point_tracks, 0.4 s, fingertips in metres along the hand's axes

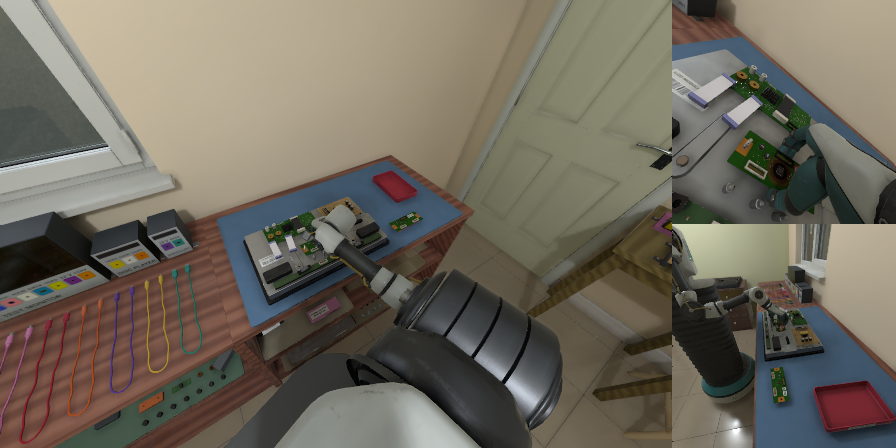R -56 64 836, -1 69 73, -51 -63 59, 51, tips 15 13 124, 23 79 125, 6 79 125, -10 41 58, -22 40 53. Base. Head -46 46. Camera 713, 0 -69 -72
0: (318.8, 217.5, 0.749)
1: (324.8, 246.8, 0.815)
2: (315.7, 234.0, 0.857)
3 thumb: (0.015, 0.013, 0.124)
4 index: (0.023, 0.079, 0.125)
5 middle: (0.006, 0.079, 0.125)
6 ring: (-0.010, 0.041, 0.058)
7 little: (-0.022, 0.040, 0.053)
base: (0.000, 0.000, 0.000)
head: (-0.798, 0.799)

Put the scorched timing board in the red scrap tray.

0: (318.6, 216.9, 0.746)
1: (323.6, 244.8, 0.817)
2: (316.4, 234.6, 0.850)
3 thumb: (0.016, 0.029, 0.122)
4 index: (0.024, 0.073, 0.125)
5 middle: (0.007, 0.072, 0.123)
6 ring: (-0.010, 0.042, 0.056)
7 little: (-0.022, 0.042, 0.051)
